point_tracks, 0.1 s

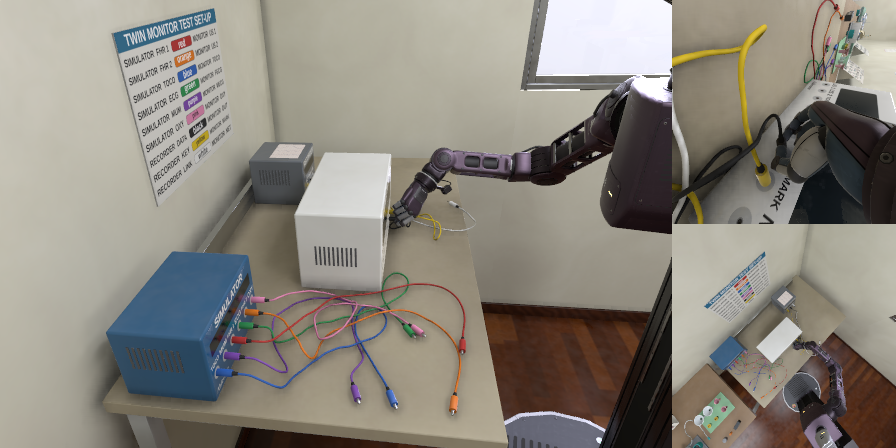R 160 -13 1259, -68 48 56, -15 65 -74, 2, tips 15 29 90, 15 50 92, 5 37 55, -8 33 49, -18 33 44. Base. Camera 666, -4 -87 -49
0: (428.0, 196.0, 1.192)
1: (393.5, 215.9, 1.267)
2: (393.1, 221.0, 1.251)
3: (0.015, 0.029, 0.090)
4: (0.015, 0.050, 0.092)
5: (0.005, 0.037, 0.055)
6: (-0.008, 0.033, 0.049)
7: (-0.018, 0.033, 0.044)
base: (0.000, 0.000, 0.000)

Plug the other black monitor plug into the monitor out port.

0: (425.6, 195.6, 1.194)
1: (391.3, 215.2, 1.269)
2: (390.9, 220.0, 1.254)
3: (0.017, 0.047, 0.079)
4: (0.019, 0.031, 0.079)
5: (0.005, 0.038, 0.053)
6: (-0.009, 0.034, 0.048)
7: (-0.018, 0.034, 0.043)
